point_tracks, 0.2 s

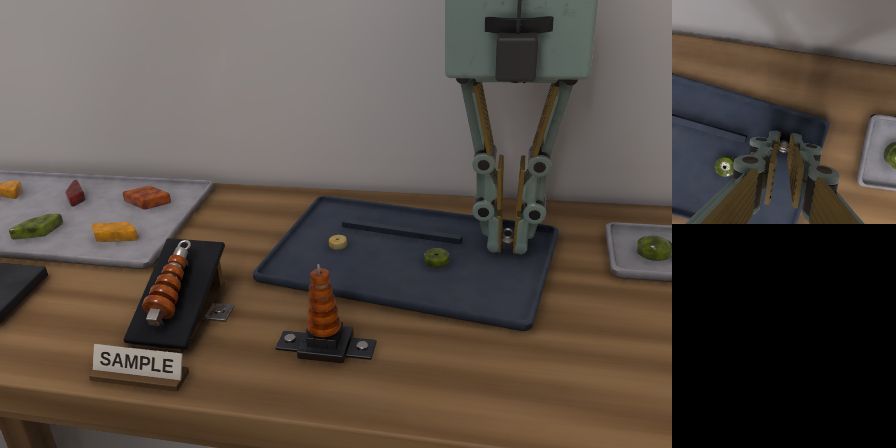R 170 1 724, 7 86 50, 97 6 -24, 11. Camera 1256, -7 -86 -50
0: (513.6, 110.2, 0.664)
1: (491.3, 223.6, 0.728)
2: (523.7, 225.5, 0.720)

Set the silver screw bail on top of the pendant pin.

0: (513.4, 99.5, 0.658)
1: (492.8, 214.8, 0.722)
2: (521.8, 216.4, 0.715)
